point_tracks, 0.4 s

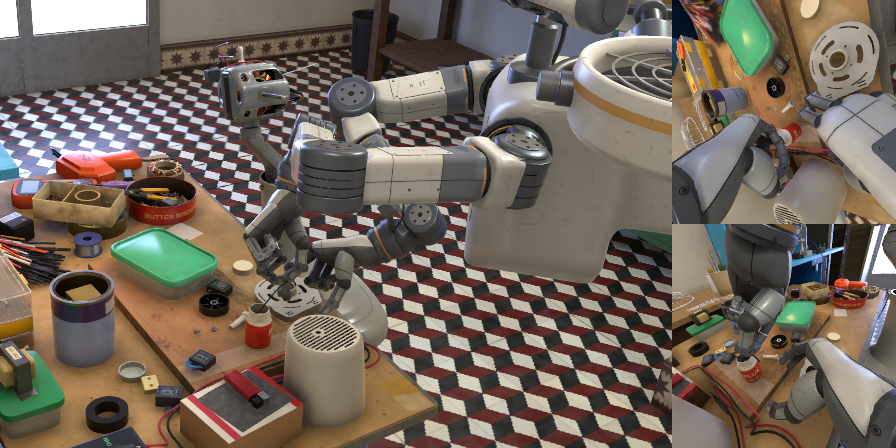R -48 119 1391, -50 85 -17, -80 -37 47, 59, tips 15 10 124, 24 83 125, 6 83 125, -10 40 66, -21 39 59. L -71 90 1333, 25 95 -20, 87 -31 -38, 0, tips 18 -40 107, 20 -51 108, 6 -45 63, -10 -43 56, -22 -42 51. Camera 826, 9 -88 -47
0: (342.6, 233.6, 1.412)
1: (324.5, 310.4, 1.373)
2: (284.5, 289.4, 1.409)
3: (0.015, 0.010, 0.124)
4: (0.024, 0.083, 0.125)
5: (0.006, 0.083, 0.125)
6: (-0.010, 0.040, 0.066)
7: (-0.021, 0.039, 0.059)
10: (267.8, 207.5, 1.357)
11: (292.5, 281.9, 1.329)
12: (281.0, 285.8, 1.337)
13: (0.018, -0.040, 0.107)
14: (0.020, -0.051, 0.108)
15: (0.006, -0.045, 0.063)
16: (-0.010, -0.043, 0.056)
17: (-0.022, -0.042, 0.051)

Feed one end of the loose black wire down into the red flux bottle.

7: (-0.021, 0.040, 0.059)
10: (262.4, 214.1, 1.370)
11: (286.8, 288.0, 1.342)
12: (275.5, 291.8, 1.349)
13: (0.018, -0.045, 0.104)
14: (0.021, -0.046, 0.105)
17: (-0.021, -0.041, 0.051)
